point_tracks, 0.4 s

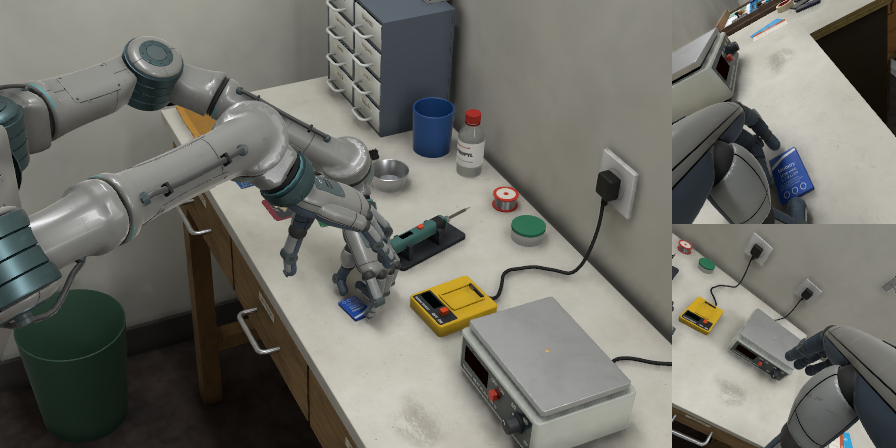R 0 40 1361, 0 81 58, 95 -18 25, 93, tips 15 -10 122, 21 103 119, 4 105 123, -13 105 119, -28 101 98. L 31 129 1770, -17 87 46, -55 -47 69, 32, tips 16 -12 110, 15 -83 111, 6 -36 87, -9 -31 78, -18 -32 70. Camera 1148, 0 -81 -58
0: (334.7, 173.4, 1.291)
1: (290.1, 264.9, 1.347)
2: (378.7, 247.4, 1.375)
3: (0.015, -0.010, 0.122)
4: (0.021, 0.103, 0.119)
5: (0.004, 0.105, 0.123)
6: (-0.013, 0.105, 0.119)
7: (-0.028, 0.101, 0.098)
10: (368.5, 238.7, 1.715)
11: (345.5, 295.8, 1.788)
12: (364.3, 313.1, 1.752)
13: (0.016, -0.012, 0.110)
14: (0.015, -0.083, 0.111)
15: (0.006, -0.036, 0.087)
16: (-0.009, -0.031, 0.078)
17: (-0.018, -0.032, 0.070)

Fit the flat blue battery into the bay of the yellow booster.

0: (334.5, 173.3, 1.291)
1: (289.9, 264.8, 1.347)
2: (378.5, 247.3, 1.375)
10: (368.3, 241.8, 1.718)
11: (345.4, 298.7, 1.791)
12: (364.3, 316.0, 1.755)
13: (0.015, -0.012, 0.110)
15: (0.006, -0.036, 0.088)
